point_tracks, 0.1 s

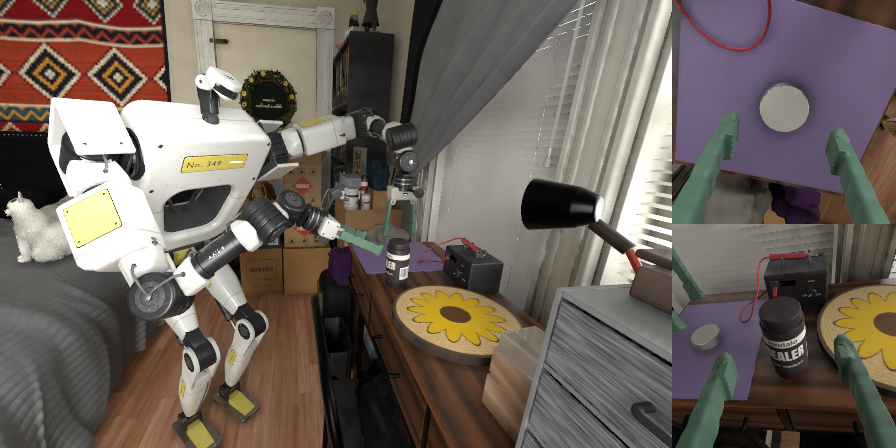R 91 50 855, 86 35 38, 29 28 -91, 100. L 228 25 1104, -3 96 29, -97 4 -22, 90. Camera 1225, 3 -96 -29
0: (330.7, 226.1, 0.809)
1: (359.6, 234.1, 0.910)
2: (376.4, 248.5, 0.800)
10: (400.8, 197.3, 1.070)
11: (383.7, 230.5, 1.092)
12: (411.8, 229.2, 1.116)

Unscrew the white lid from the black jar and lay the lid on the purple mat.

done
